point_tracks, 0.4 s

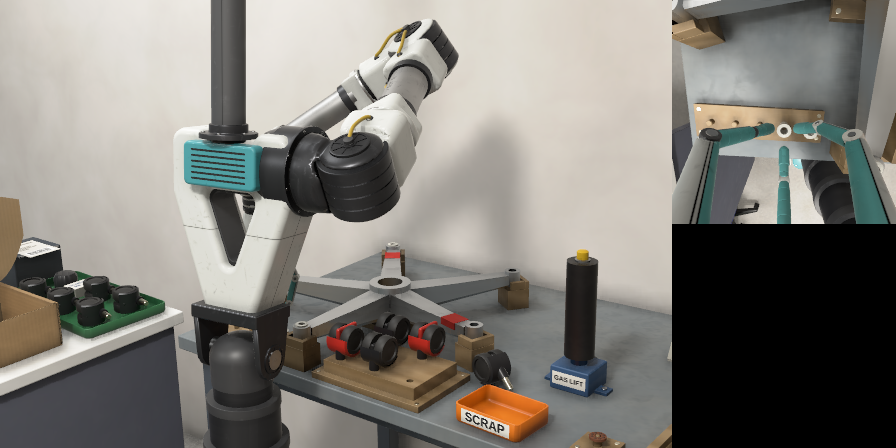R -133 171 1832, 4 96 27, 39 24 -89, 31, tips 0 -22 200, 19 11 199, -19 11 199. Base. Camera 727, -4 -96 -28
0: (261.1, 252.8, 1.799)
1: (260.5, 308.9, 1.855)
2: (269.3, 317.6, 1.809)
3: (0.000, -0.022, 0.200)
4: (0.019, 0.011, 0.199)
5: (-0.019, 0.011, 0.199)
base: (0.000, 0.000, 0.000)

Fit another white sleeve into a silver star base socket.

0: (261.4, 256.1, 1.801)
1: (260.7, 312.1, 1.856)
2: (269.5, 320.8, 1.810)
